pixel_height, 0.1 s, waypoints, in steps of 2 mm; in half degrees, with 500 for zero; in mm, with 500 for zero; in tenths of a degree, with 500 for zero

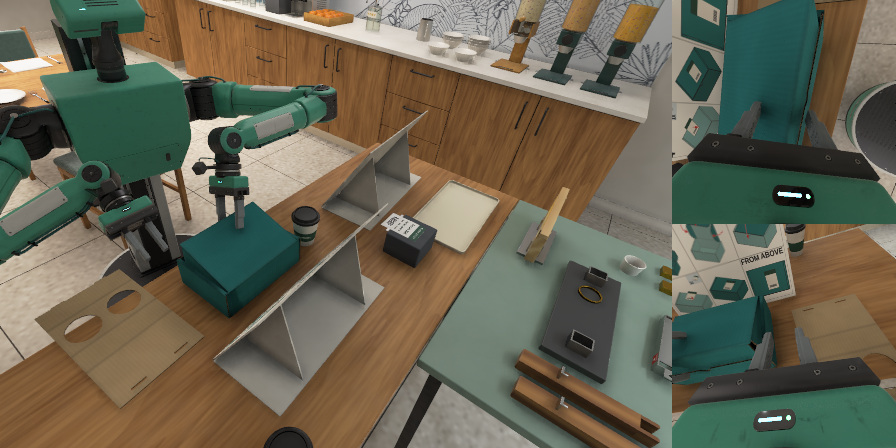R -362 606 603, 67 52 -53, -63 3 -77, 32. L -225 628 747, 8 87 -49, -75 37 55, 66. Base. Camera 1529, 5 63 77, 100 -8 0

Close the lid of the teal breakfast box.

R153249462500500500501 L229221451508500511502 B500500500
